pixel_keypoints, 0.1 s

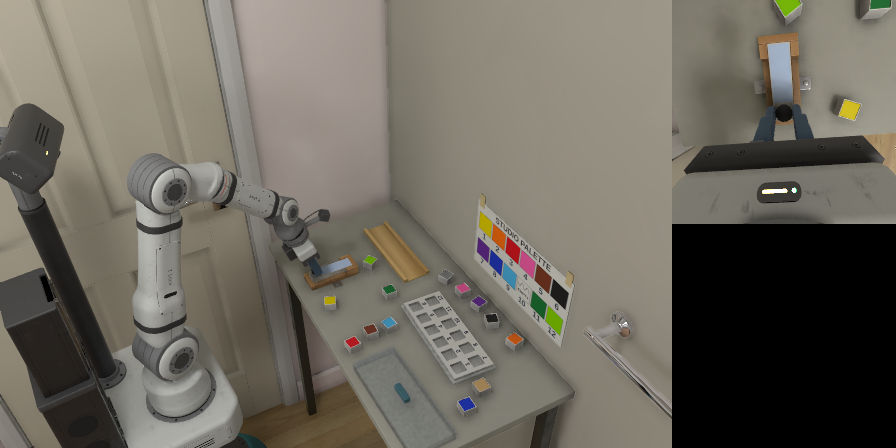R -55 112 1735, 34 64 69, 42 55 -72, 24. Base. Camera 2022, -7 -78 -63

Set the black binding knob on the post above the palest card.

R461521501476557499480569503 B500500500
